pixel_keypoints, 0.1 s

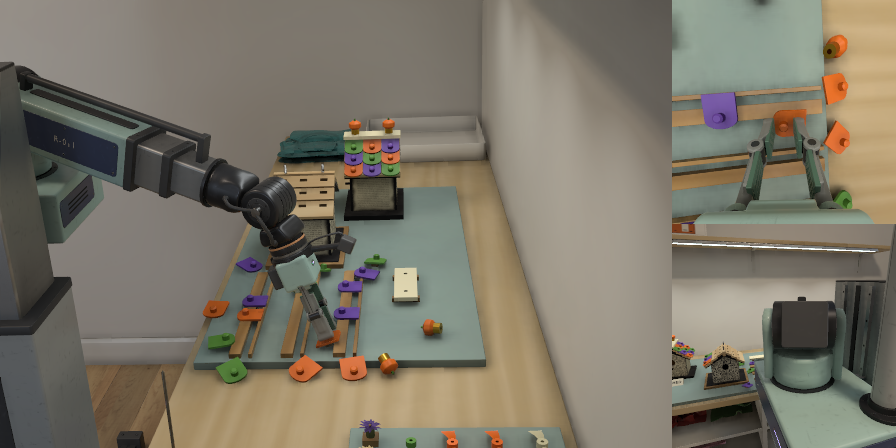R -18 170 1468, 39 90 21, -12 28 -95, 24. Base. Camera 730, -5 -93 -36

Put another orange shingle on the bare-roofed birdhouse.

R459556500489648492487655508 B500500500
